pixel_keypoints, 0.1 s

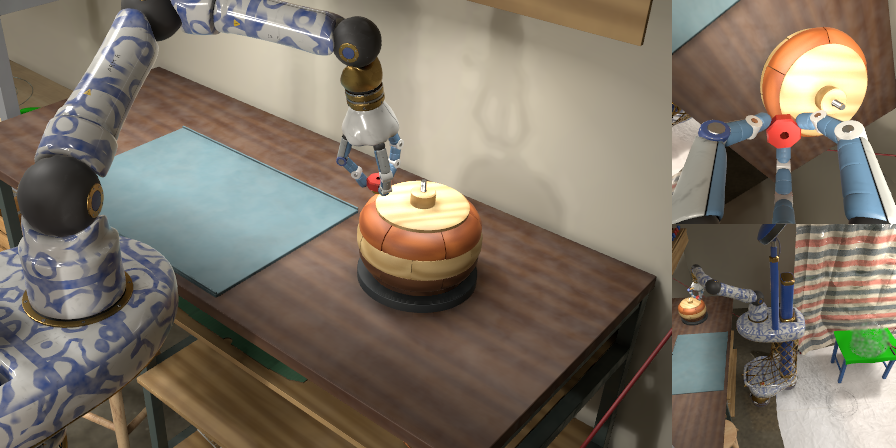R 71 -74 1389, 16 78 60, 96 2 -28, 34, tips 0 -25 145, 21 12 145, -23 12 145. Base. Camera 918, 1 -84 -54

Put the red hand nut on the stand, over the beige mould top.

R561326511558417510581417513t500512495i485491493m517491492 B500500500
